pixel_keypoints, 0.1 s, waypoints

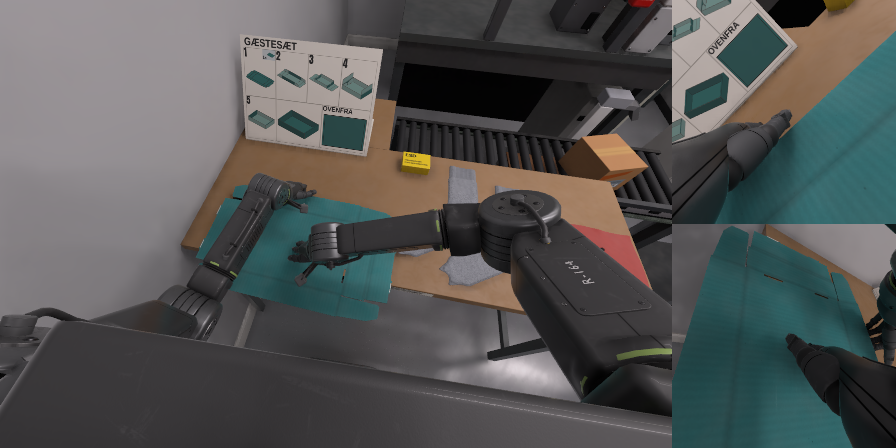R -50 112 692, 18 67 72, -62 -49 61, 25, tips 46 87 63, 21 120 83, 4 129 86, -13 110 93, -33 102 73. L -113 -50 806, -1 55 84, -26 81 -53, 0, tips 54 -80 67, 19 -69 89, 4 -71 93, -12 -67 89, -27 -86 87. Base. Head 8 59. Camera 1474, 0 -52 -86

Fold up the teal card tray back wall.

R466520514485577502474559511t500500500i500500500m500500500r499503496l500501499 L453431480458478483461469483t499499500i500502499m500500501r500501500l500499500
